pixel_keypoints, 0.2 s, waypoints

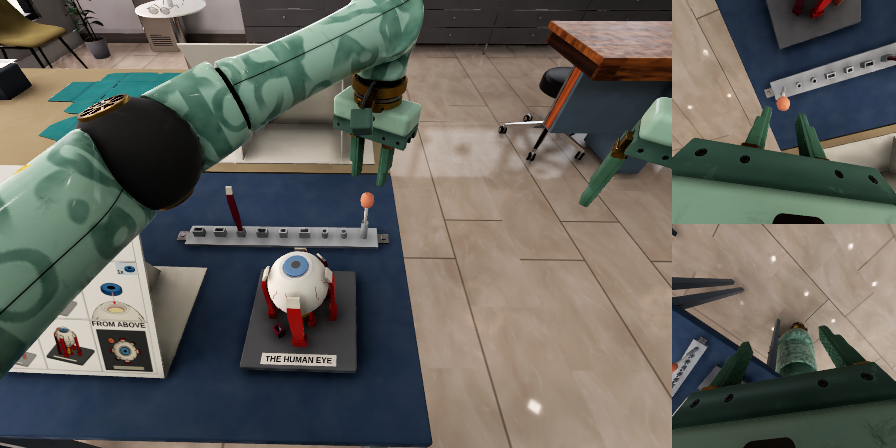R 362 -14 377, 1 67 75, 81 43 -40, 93. L 54 -83 507, -1 68 73, -85 -39 35, 34. Base. Camera 489, 0 -67 -74

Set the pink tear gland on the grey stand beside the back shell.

R876345499 L540320516518417513547433514 B500500500
